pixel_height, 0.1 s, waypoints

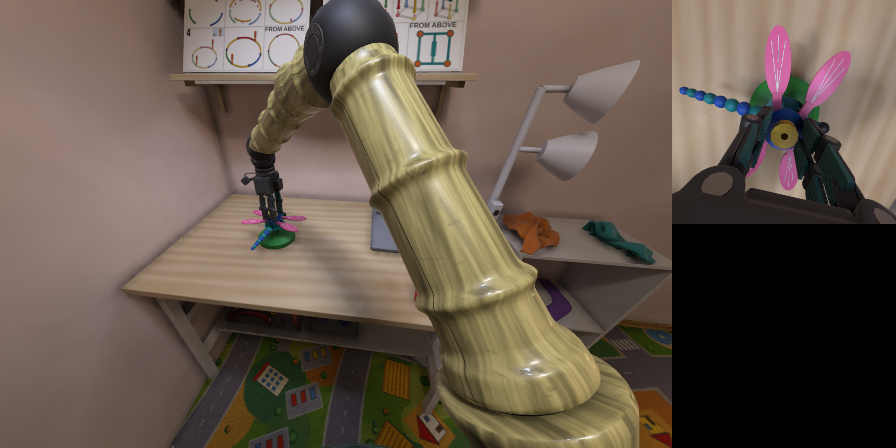R -231 413 708, 0 100 0, 23 0 97, 40. Base. Head -19 33. Camera 531, 0 55 84, 100 0 0

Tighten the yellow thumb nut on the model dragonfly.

R272211119500498500501 B500500500 E505500
